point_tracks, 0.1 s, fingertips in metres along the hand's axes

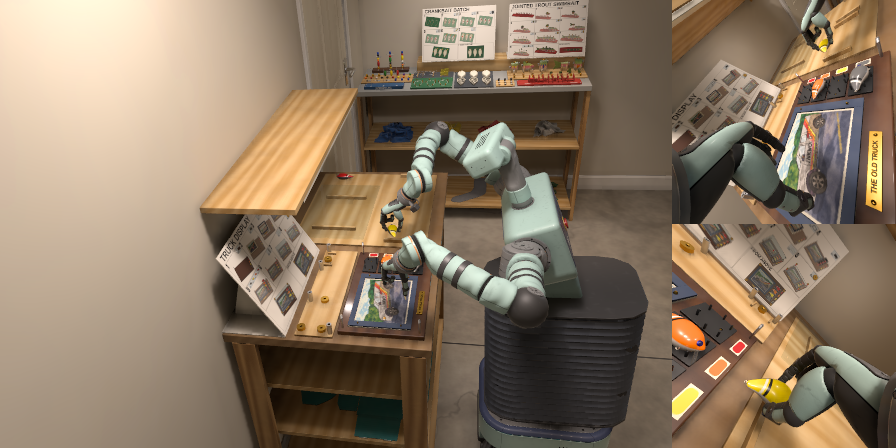R 185 15 1858, 12 84 53, -94 -7 33, 18, tips 13 17 105, 13 58 105, 6 38 54. L 161 172 1546, 10 84 53, 69 33 -65, 41, tips 13 -2 104, 12 -76 105, 5 -37 62. Base. Camera 1085, -10 -84 -53
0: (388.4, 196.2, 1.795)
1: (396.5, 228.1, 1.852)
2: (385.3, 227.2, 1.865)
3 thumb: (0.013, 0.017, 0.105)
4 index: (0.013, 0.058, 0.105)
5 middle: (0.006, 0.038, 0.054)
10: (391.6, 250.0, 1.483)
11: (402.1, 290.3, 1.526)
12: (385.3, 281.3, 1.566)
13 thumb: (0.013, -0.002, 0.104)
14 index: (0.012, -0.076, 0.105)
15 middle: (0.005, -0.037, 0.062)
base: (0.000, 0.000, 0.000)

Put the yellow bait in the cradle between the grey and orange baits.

0: (391.3, 203.6, 1.753)
1: (397.0, 236.1, 1.812)
2: (390.3, 235.1, 1.821)
3 thumb: (0.013, 0.025, 0.104)
4 index: (0.014, 0.051, 0.104)
10: (391.7, 250.0, 1.483)
11: (402.1, 290.2, 1.526)
12: (385.3, 281.3, 1.566)
14 index: (0.012, -0.075, 0.105)
15 middle: (0.006, -0.037, 0.062)
